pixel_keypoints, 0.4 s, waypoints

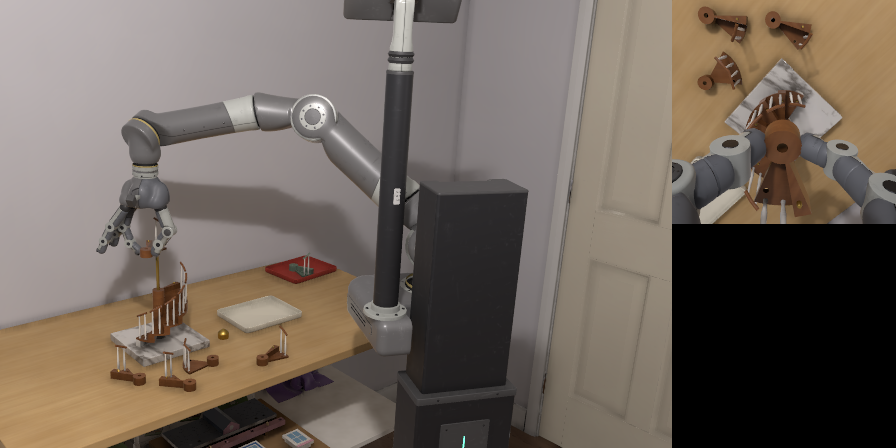R -458 55 1745, -7 96 28, -99 -10 13, 21, tips 0 -25 175, 30 98 175, 0 20 177, -30 96 176. Base. Camera 873, 4 -96 -29

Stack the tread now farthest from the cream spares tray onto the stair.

R319443544324513543315510544t500522491i500500500m500467484r500500500 B500500500
